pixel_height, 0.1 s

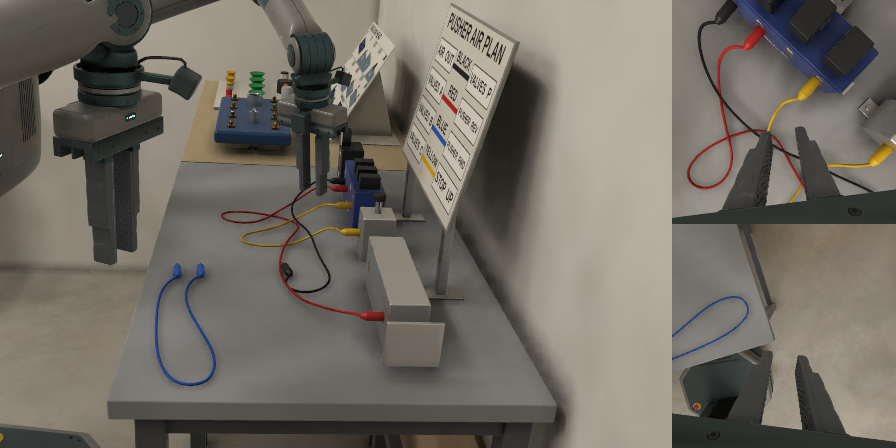R -219 376 807, 0 100 0, -35 0 -93, 28. L -7 513 1433, 7 99 10, 82 0 -57, 28. Base. Camera 604, 3 38 92, 100 -7 0

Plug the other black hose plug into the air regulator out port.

R115245228500500500500 L305198085499460500500
